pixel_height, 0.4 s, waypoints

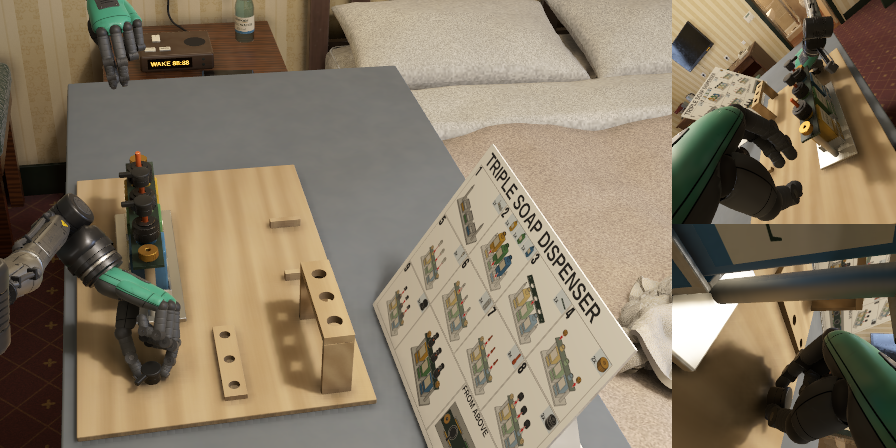R -203 877 933, 10 76 -64, 99 -1 14, 9, tips 15 29 124, 16 62 126, 7 44 67, -10 41 60, -22 40 54. L -327 699 1419, 18 95 -24, -36 29 89, 20, tips 15 -29 124, 24 -64 126, 6 -64 126, -10 -40 66, -22 -39 60. Base. Camera 902, 2 56 82, 100 -4 0

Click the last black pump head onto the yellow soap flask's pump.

R152368023500500500491t501505499i500494498m500500500r500500500l500500500 L115076203500500500501t500500501m500500500r500500500l501500500 B500500500
